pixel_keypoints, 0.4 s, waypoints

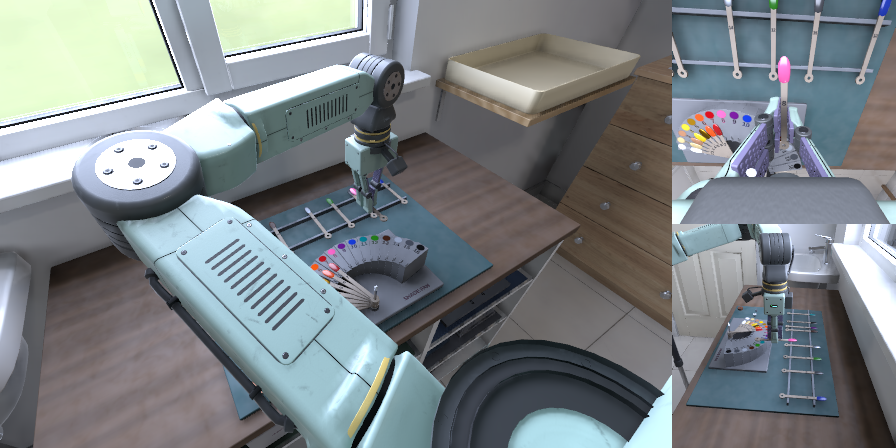R 69 -51 659, 3 70 71, 84 -41 36, 7. Base. Camera 546, -3 -71 -70

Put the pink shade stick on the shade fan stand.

R525459313518539337527532337 B500500500
